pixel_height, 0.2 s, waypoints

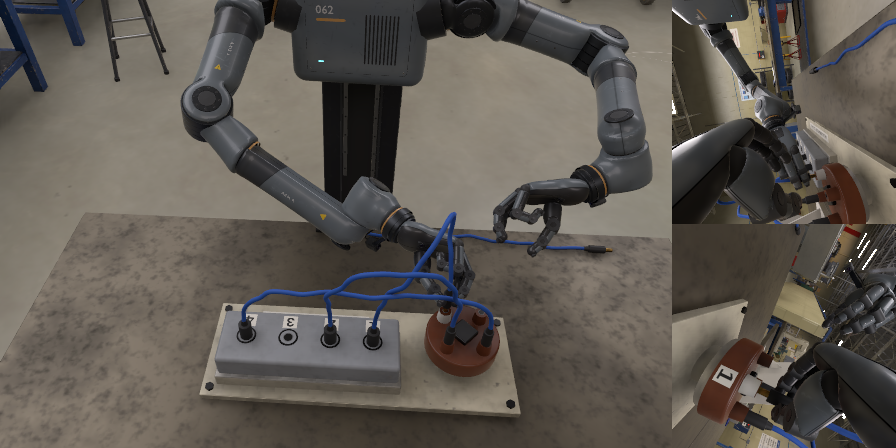R 183 714 544, 11 24 -96, 99 -5 10, 6, tips 16 33 122, 24 57 125, 6 55 124, -14 43 56. L 308 675 634, -47 50 -73, 87 15 -46, 37, tips 16 -20 123, 26 -73 125, 6 -73 125, -13 -40 67. Base. Camera 856, 0 71 71, 100 0 0

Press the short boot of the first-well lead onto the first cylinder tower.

R448297142500500500494t507535483i498478489m500486493r500500500 L517240180500500500501t500500500i500500500m500499500r500500500 B500500500
